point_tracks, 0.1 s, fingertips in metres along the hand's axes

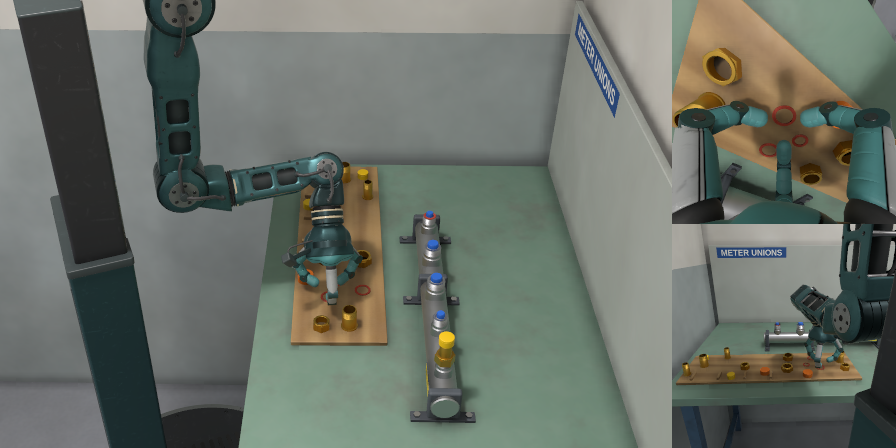R -14 129 1688, 0 80 60, -12 -59 80, 41, tips 0 -29 136, 25 14 136, -25 14 136. Base. Camera 1960, 0 -80 -60
0: (327.5, 240.5, 1.616)
1: (329.6, 299.3, 1.664)
2: (326.1, 278.9, 1.712)
3 thumb: (0.000, -0.029, 0.136)
4 index: (0.025, 0.014, 0.136)
5 middle: (-0.025, 0.014, 0.136)
base: (0.000, 0.000, 0.000)

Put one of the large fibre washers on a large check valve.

0: (327.6, 244.8, 1.623)
1: (329.6, 303.3, 1.671)
2: (326.1, 282.7, 1.720)
4 index: (0.025, 0.015, 0.136)
